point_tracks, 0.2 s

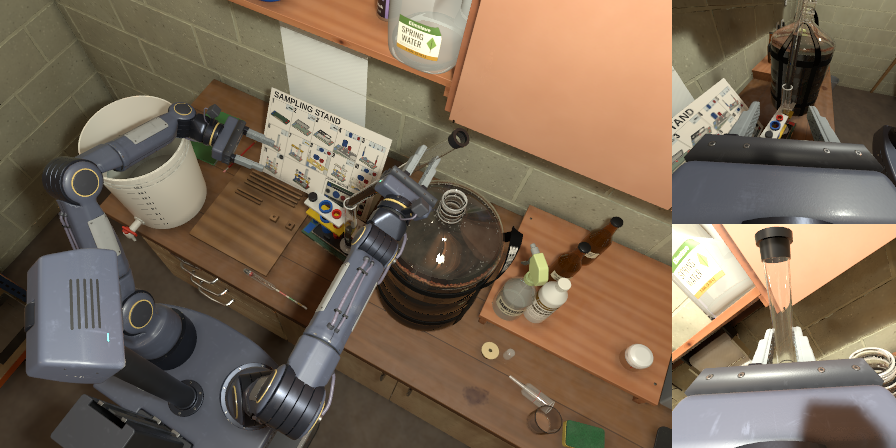R 185 -135 1014, 51 -80 33, 78 59 22, 27. L -183 -178 1288, 92 37 11, -29 85 -43, 69. Base. Camera 1448, -2 -46 -89
0: (399.0, 202.7, 0.974)
1: (417.9, 149.0, 1.009)
2: (435.1, 163.2, 1.019)
10: (219.1, 135.3, 1.275)
11: (257.2, 167.6, 1.269)
12: (269.5, 140.2, 1.307)
base: (0.000, 0.000, 0.000)

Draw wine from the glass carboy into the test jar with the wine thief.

0: (397.8, 203.3, 0.977)
1: (421.7, 153.7, 1.015)
2: (429.1, 159.9, 1.019)
10: (219.1, 135.4, 1.275)
11: (257.2, 167.6, 1.269)
12: (269.5, 140.2, 1.307)
